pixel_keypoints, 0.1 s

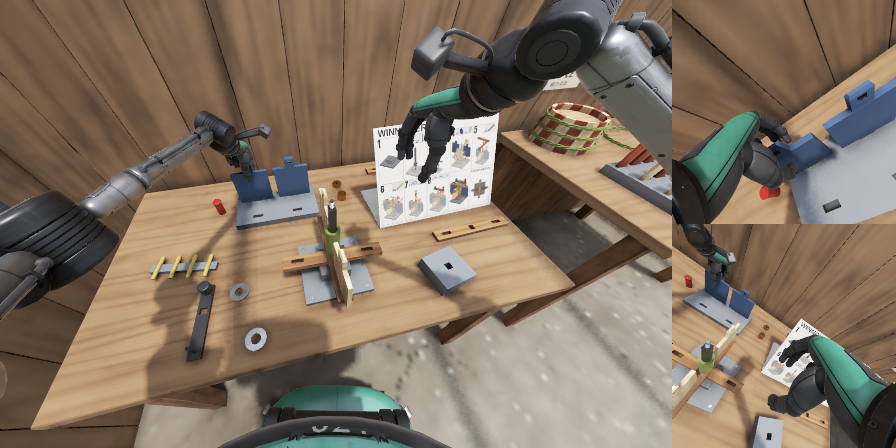R 135 -105 386, -6 66 75, -22 -74 64, 52, tips 15 13 124, 23 80 126, 7 80 126, -10 41 65, -22 39 59. L -275 -160 709, 0 66 75, 24 73 -64, 30, tips 16 -24 124, 24 -69 125, 6 -69 125, -10 -40 66, -21 -39 60. Base. Head 1 42. Camera 562, 0 -66 -75

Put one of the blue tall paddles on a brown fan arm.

R606291500t500500500i500500500m500499500r500500500l500500500 L400370500413430504413418496t499496500i500505500m501505500r500500500l499500499 B500500500
